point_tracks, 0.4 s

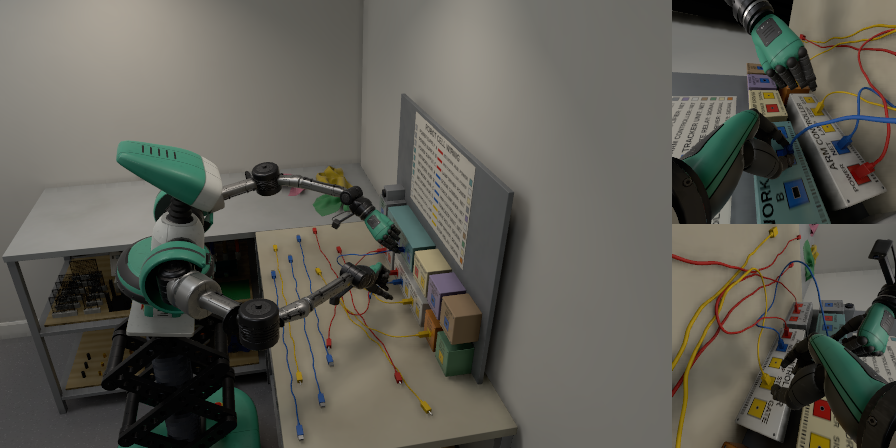R 157 209 1686, 70 55 45, -18 -47 86, 18, tips 15 24 124, 15 70 125, 7 44 74, -10 40 66, -21 39 59. L 192 78 1767, 68 58 44, -19 -44 88, 3, tips 15 -35 124, 15 -60 126, 7 -45 62, -10 -43 56, -22 -42 51. Base. Camera 1091, -1 -88 -48
0: (359.5, 271.1, 1.632)
1: (387.8, 294.7, 1.670)
2: (384.6, 287.6, 1.703)
3: (0.015, 0.024, 0.124)
4: (0.015, 0.070, 0.125)
5: (0.007, 0.044, 0.074)
6: (-0.010, 0.040, 0.066)
7: (-0.021, 0.039, 0.059)
10: (370.4, 225.5, 1.715)
11: (393.8, 245.6, 1.778)
12: (395.8, 249.0, 1.757)
13: (0.015, -0.035, 0.124)
14: (0.015, -0.060, 0.126)
15: (0.007, -0.045, 0.062)
16: (-0.010, -0.043, 0.056)
17: (-0.022, -0.042, 0.051)
base: (0.000, 0.000, 0.000)

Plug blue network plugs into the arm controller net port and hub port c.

0: (358.9, 271.1, 1.631)
1: (387.3, 294.7, 1.669)
2: (384.1, 287.6, 1.702)
3: (0.015, 0.023, 0.124)
4: (0.015, 0.069, 0.125)
5: (0.006, 0.044, 0.075)
6: (-0.010, 0.040, 0.065)
7: (-0.021, 0.040, 0.059)
10: (366.9, 224.5, 1.710)
11: (390.2, 244.1, 1.776)
12: (392.8, 248.6, 1.749)
13: (0.015, -0.027, 0.123)
14: (0.016, -0.067, 0.125)
15: (0.007, -0.045, 0.064)
16: (-0.010, -0.042, 0.057)
17: (-0.022, -0.041, 0.052)
